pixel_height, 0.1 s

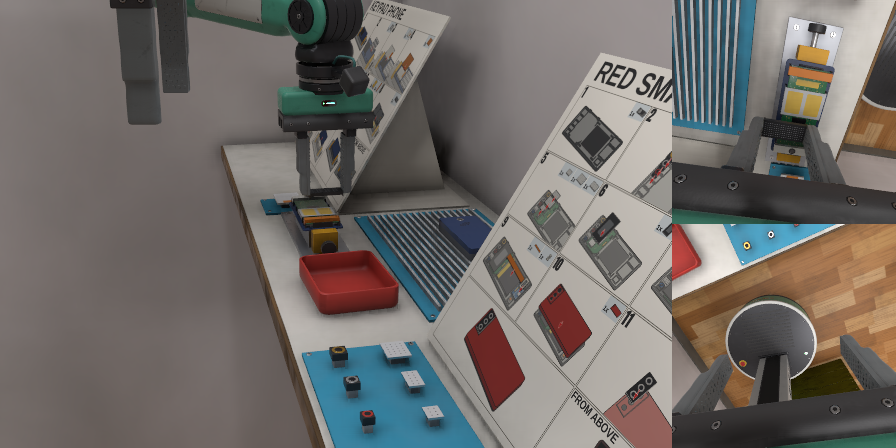R -125 99 576, 0 100 0, 2 0 -100, 110. L -13 287 978, 0 100 0, -98 0 -21, 42. Camera 356, 0 33 94, 100 0 0

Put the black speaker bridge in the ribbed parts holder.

R161089256500500500500 L357187071500500500491
